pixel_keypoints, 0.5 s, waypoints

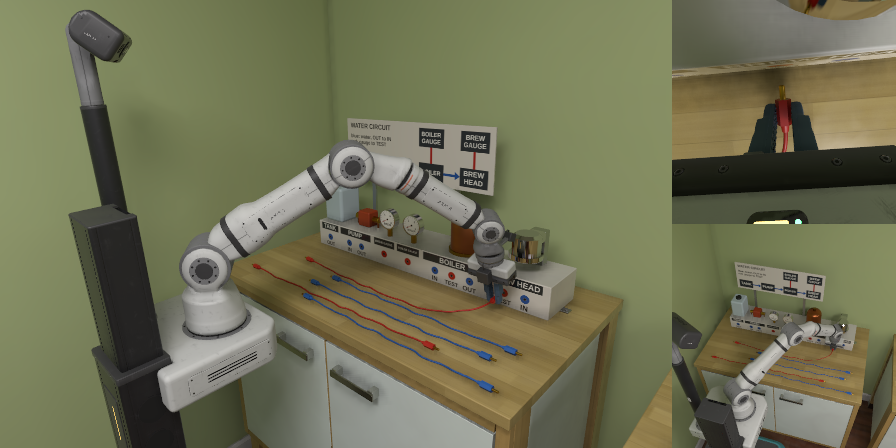R 421 194 1253, 24 84 48, 68 20 -70, 14. Base. Camera 652, -5 -95 -32

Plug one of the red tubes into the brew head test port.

R657548511657601507664603515 B501500500
